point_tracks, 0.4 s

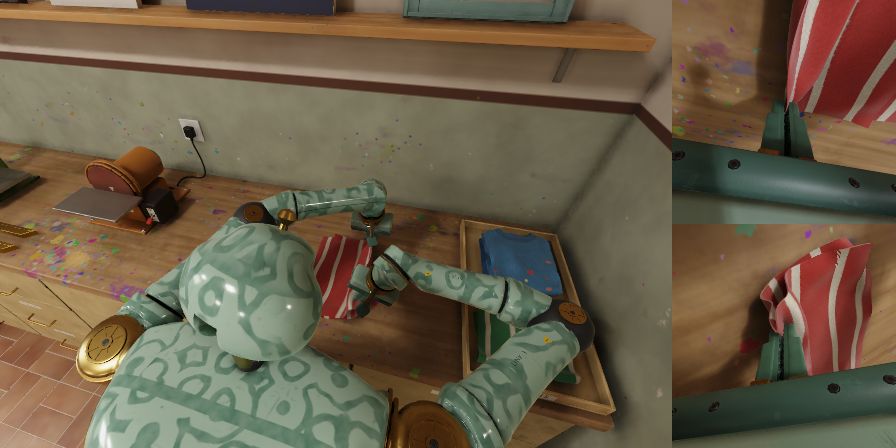R 60 188 801, -29 48 82, -89 -45 -6, 2. L 111 46 945, 12 54 83, -95 -17 25, 3. Base. Camera 738, -1 -73 -68
0: (377.5, 280.9, 0.702)
1: (362.3, 298.2, 0.802)
2: (354.6, 294.5, 0.801)
10: (370.8, 215.7, 0.846)
11: (368.1, 237.4, 0.948)
12: (375.5, 238.8, 0.942)
base: (0.000, 0.000, 0.000)

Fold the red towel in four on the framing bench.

0: (358.5, 263.1, 0.681)
1: (348.0, 284.3, 0.780)
2: (340.7, 281.1, 0.780)
10: (356.6, 200.4, 0.825)
11: (357.1, 224.7, 0.927)
12: (363.7, 225.7, 0.921)
